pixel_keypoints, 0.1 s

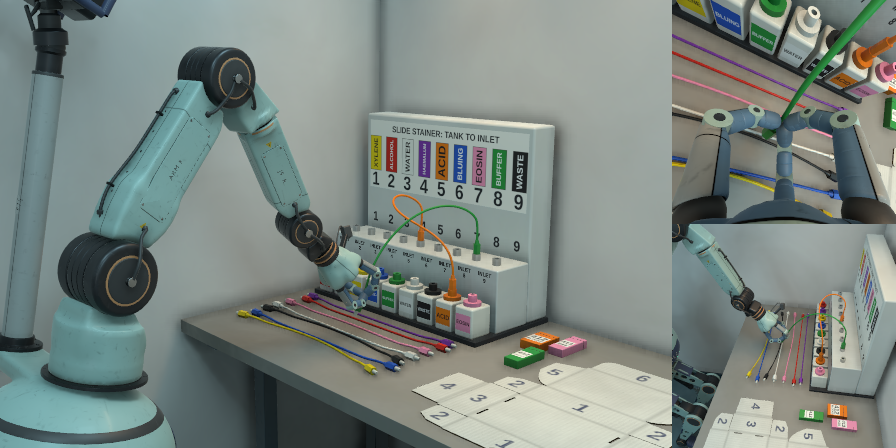R 64 154 1776, 54 61 58, 59 21 -78, 1, tips 0 -12 132, 7 4 131, -4 3 130. Base. Camera 610, 0 -98 -21

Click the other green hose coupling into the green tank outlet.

R500533518532569519536571522t500507495i489494493m507495494 B500500500
